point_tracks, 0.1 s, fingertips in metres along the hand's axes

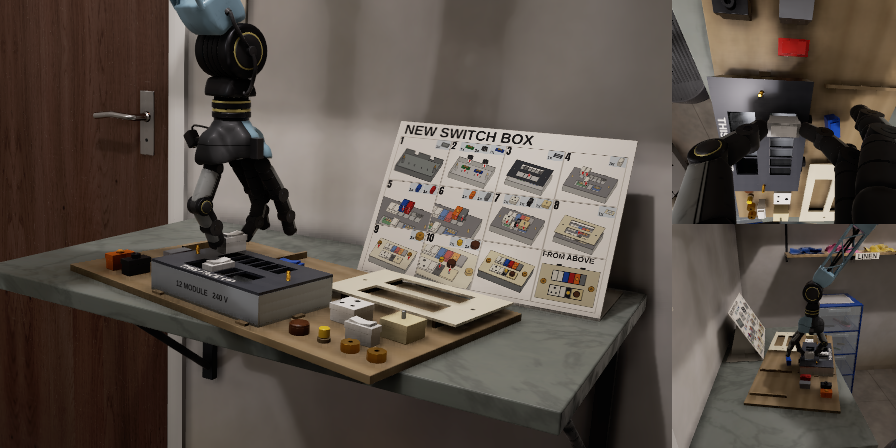R -163 10 1268, -2 98 22, 66 -15 73, 39, tips 0 -33 176, 30 95 176, 0 30 177, -30 98 176. Camera 374, 4 -98 -20
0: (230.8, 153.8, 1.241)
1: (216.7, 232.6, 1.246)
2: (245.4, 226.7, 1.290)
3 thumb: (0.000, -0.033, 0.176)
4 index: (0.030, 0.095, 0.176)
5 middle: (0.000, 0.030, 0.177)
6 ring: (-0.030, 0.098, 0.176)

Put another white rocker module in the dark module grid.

0: (230.3, 156.4, 1.243)
1: (220.0, 234.3, 1.253)
2: (241.3, 229.8, 1.286)
3 thumb: (0.000, -0.021, 0.173)
5 middle: (0.000, 0.013, 0.172)
6 ring: (-0.030, 0.097, 0.176)
